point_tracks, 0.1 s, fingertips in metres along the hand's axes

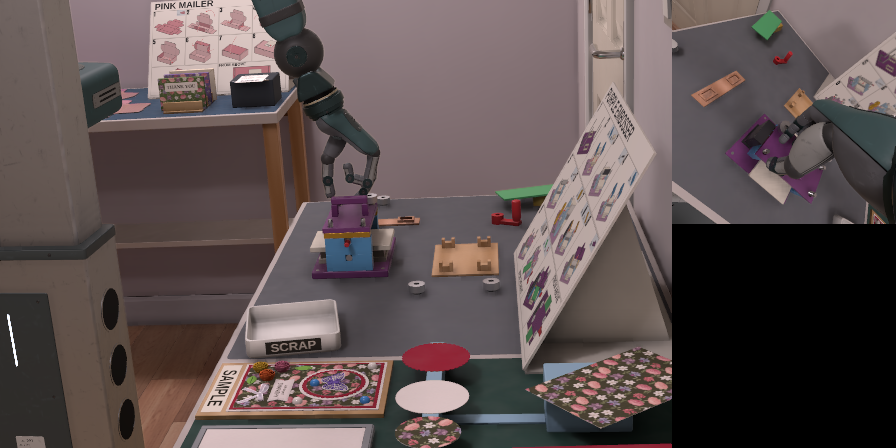R 15 -50 1787, -20 93 31, 98 21 0, 16, tips 15 24 124, 15 67 125, 6 43 74. Base. Camera 591, -8 -95 -30
0: (359.5, 119.5, 1.750)
1: (333.3, 189.4, 1.787)
2: (355.2, 194.0, 1.787)
3 thumb: (0.015, 0.024, 0.124)
4 index: (0.015, 0.067, 0.125)
5 middle: (0.006, 0.043, 0.074)
base: (0.000, 0.000, 0.000)

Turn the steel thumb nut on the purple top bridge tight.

0: (363.3, 117.3, 1.766)
1: (337.2, 186.8, 1.802)
2: (359.0, 191.2, 1.803)
3 thumb: (0.015, 0.025, 0.124)
4 index: (0.015, 0.068, 0.125)
5 middle: (0.006, 0.044, 0.074)
